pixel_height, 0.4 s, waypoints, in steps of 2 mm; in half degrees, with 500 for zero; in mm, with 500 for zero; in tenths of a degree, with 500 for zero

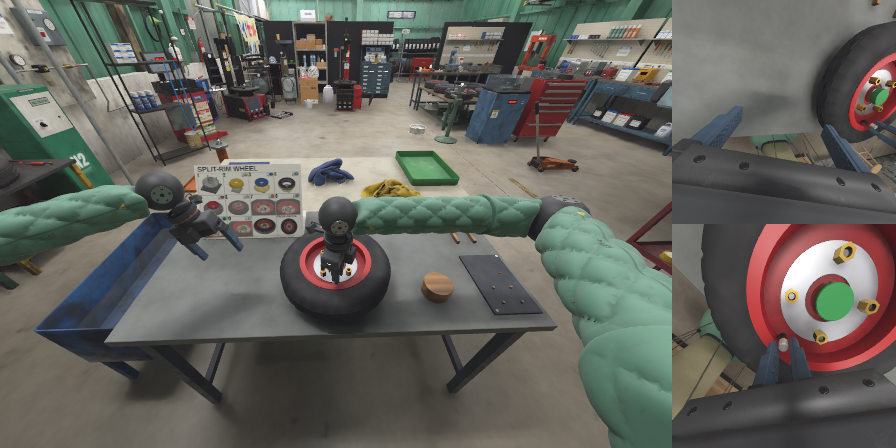R 6 512 400, 0 100 0, 38 0 92, 16. L -324 459 441, 34 94 1, 94 -34 -1, 110. Base. Camera 1427, 0 63 77, 100 0 0

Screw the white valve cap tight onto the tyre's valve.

R336274457500500500493 L220250484500500500500 B500501500
